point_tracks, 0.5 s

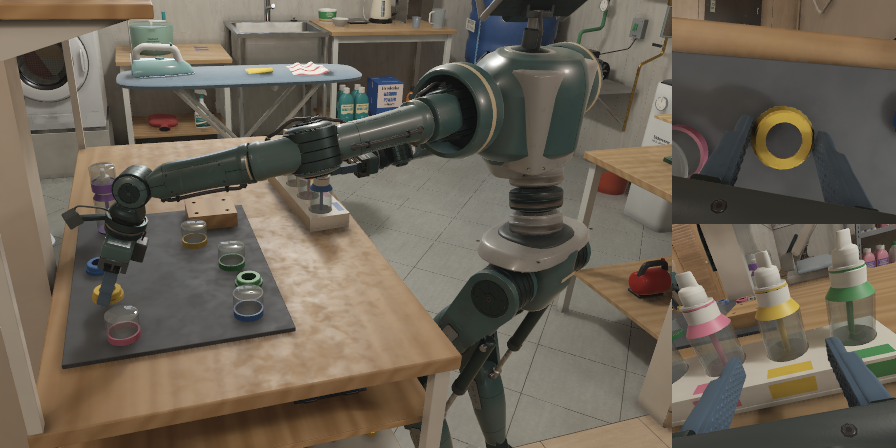R -20 -154 1596, -93 20 -31, -37 -41 83, 70. L -408 116 1077, -36 85 38, -16 -45 88, 53. Base. Camera 639, 3 -90 -44
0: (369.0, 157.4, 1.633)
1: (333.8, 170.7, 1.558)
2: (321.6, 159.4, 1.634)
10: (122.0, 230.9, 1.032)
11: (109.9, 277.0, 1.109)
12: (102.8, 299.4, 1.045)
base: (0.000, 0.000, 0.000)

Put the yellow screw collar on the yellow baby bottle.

0: (369.0, 157.4, 1.633)
1: (333.8, 170.8, 1.558)
2: (321.7, 159.4, 1.634)
10: (169.6, 192.7, 1.103)
11: (155.3, 239.8, 1.176)
12: (150.7, 255.2, 1.123)
